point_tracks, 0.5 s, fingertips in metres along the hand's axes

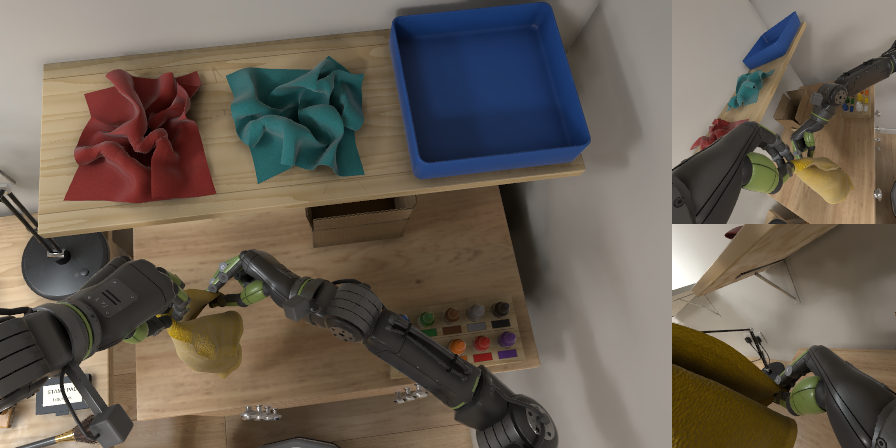R -182 105 880, -84 41 35, -33 -90 27, 0, tips 15 37 126, 25 49 125, 7 51 126, -10 43 56, -22 42 51. L -201 109 685, 0 32 95, -62 74 -25, 0, tips 19 -44 122, 24 -58 125, 7 -53 124, -11 -43 56, -22 -42 51. Base. Camera 1044, 1 -32 -95
0: (278.4, 262.0, 0.838)
1: (215.8, 299.4, 0.878)
2: (212.2, 287.0, 0.883)
3 thumb: (0.015, 0.037, 0.126)
4 index: (0.025, 0.049, 0.125)
5 middle: (0.007, 0.051, 0.126)
6 ring: (-0.010, 0.043, 0.056)
7 little: (-0.022, 0.042, 0.051)
10: (129.6, 295.1, 0.572)
11: (157.4, 322.9, 0.683)
12: (169.2, 309.5, 0.688)
13 thumb: (0.019, -0.044, 0.122)
14 index: (0.024, -0.058, 0.125)
15 middle: (0.007, -0.053, 0.124)
16 ring: (-0.011, -0.043, 0.056)
17 little: (-0.022, -0.042, 0.051)
base: (0.000, 0.000, 0.000)

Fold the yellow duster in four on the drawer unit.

0: (302.1, 262.3, 0.811)
1: (247.0, 303.8, 0.867)
2: (242.2, 291.4, 0.872)
3 thumb: (0.019, 0.072, 0.109)
4 index: (0.019, 0.032, 0.117)
5 middle: (0.004, 0.035, 0.117)
10: (123.2, 307.7, 0.573)
11: (151.8, 332.5, 0.685)
12: (164.1, 319.4, 0.690)
13 thumb: (0.019, -0.066, 0.111)
14 index: (0.021, -0.043, 0.119)
15 middle: (0.005, -0.043, 0.118)
17 little: (-0.021, -0.041, 0.051)
